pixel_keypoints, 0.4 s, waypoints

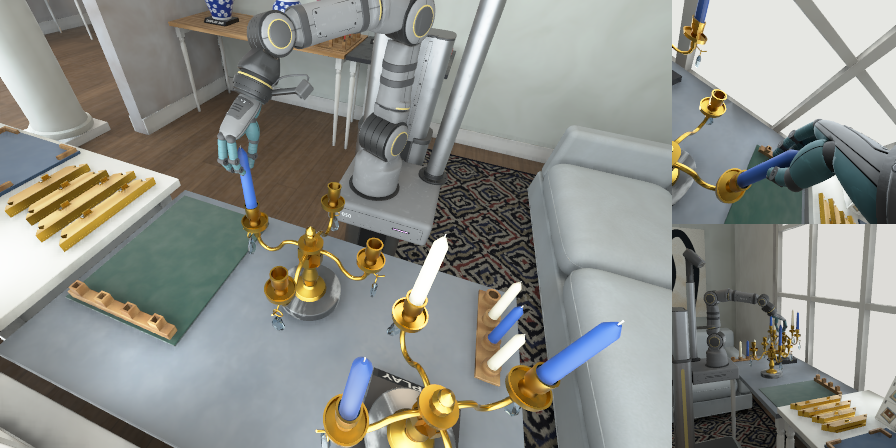R -165 -105 565, -5 73 68, -58 54 -61, 12, tips 13 28 104, 20 52 105, 5 52 105. Base. Camera 656, 7 -71 -70

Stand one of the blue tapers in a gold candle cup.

R397311498416404501400417495t500499500i500502500m500502500 B500500500
